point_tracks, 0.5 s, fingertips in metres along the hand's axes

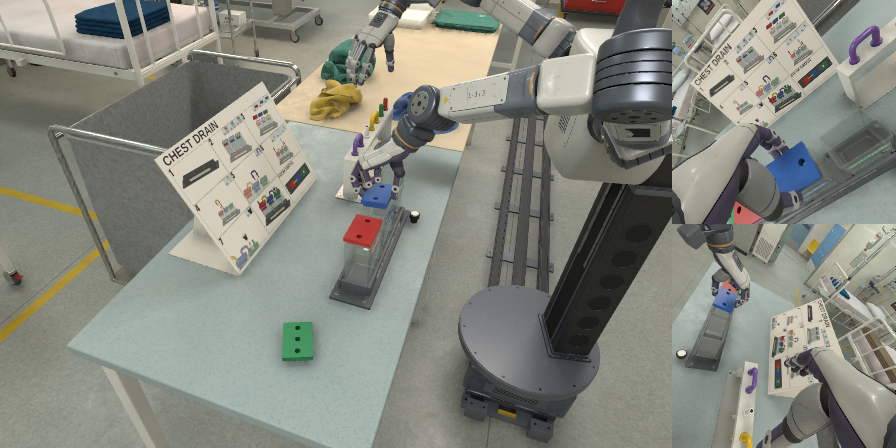R 98 -373 1125, -1 77 64, -71 44 -54, 96, tips 15 -12 123, 21 106 124, 4 106 125, -13 107 122, -28 104 102. L 91 -68 960, 5 82 56, 94 16 -32, 49, tips 15 -16 125, 23 -80 125, 6 -80 125, -10 -43 56, -22 -42 51. Camera 724, 0 -77 -63
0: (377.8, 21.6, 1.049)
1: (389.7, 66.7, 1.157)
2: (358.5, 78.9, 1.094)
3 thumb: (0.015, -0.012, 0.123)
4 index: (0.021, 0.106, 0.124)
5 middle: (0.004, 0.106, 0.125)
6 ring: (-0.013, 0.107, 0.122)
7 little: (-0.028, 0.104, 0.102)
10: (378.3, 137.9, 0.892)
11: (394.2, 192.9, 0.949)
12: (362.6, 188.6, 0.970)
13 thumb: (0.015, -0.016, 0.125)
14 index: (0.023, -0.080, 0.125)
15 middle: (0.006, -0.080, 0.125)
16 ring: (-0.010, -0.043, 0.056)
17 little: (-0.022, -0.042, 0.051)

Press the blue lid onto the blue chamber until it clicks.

0: (377.8, 21.7, 1.049)
1: (389.7, 66.8, 1.157)
2: (358.5, 79.0, 1.094)
10: (376.2, 143.6, 0.901)
11: (388.6, 197.3, 0.960)
12: (364.2, 193.6, 0.978)
13 thumb: (0.021, -0.068, 0.102)
14 index: (0.021, -0.050, 0.118)
15 middle: (0.005, -0.051, 0.115)
16 ring: (-0.010, -0.044, 0.055)
